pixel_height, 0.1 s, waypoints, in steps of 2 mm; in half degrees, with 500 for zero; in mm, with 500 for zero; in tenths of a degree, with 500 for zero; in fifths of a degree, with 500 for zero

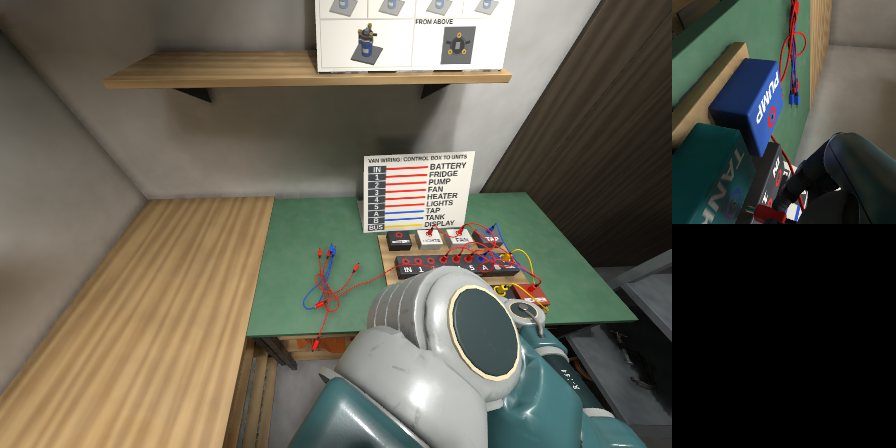R 311 628 311, 11 61 78, -99 0 14, 0, tips 17 36 124, 16 57 125, 7 45 63, -10 43 55, -22 42 51. Base. Head -54 49. Camera 1521, 0 76 65, 100 0 0

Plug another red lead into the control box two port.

R437265456500500500501t501511497i502488495m500500500r500500500l501500501 B500500500 E503500
